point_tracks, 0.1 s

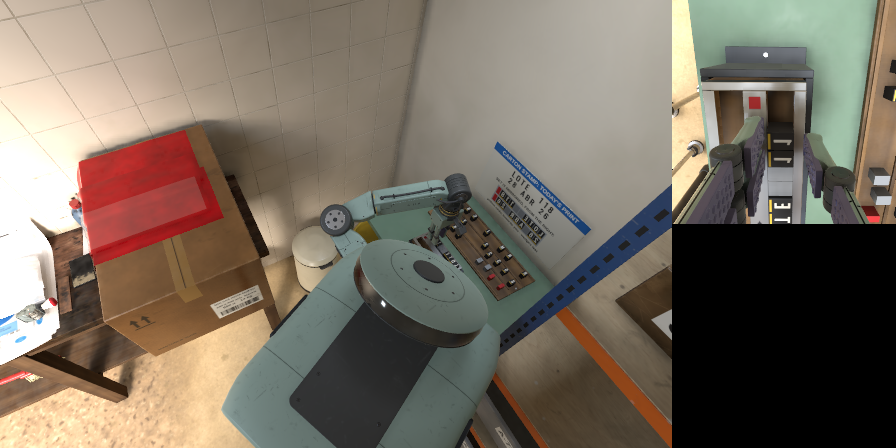R 351 39 1276, 0 57 82, 89 -37 26, 30. Base. Camera 1209, 0 -57 -82
0: (445.6, 213.7, 1.177)
1: (431.1, 237.0, 1.269)
2: (442.9, 231.6, 1.282)
base: (0.000, 0.000, 0.000)

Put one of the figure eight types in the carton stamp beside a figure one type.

0: (452.8, 205.5, 1.184)
1: (437.7, 229.2, 1.277)
2: (449.5, 223.9, 1.289)
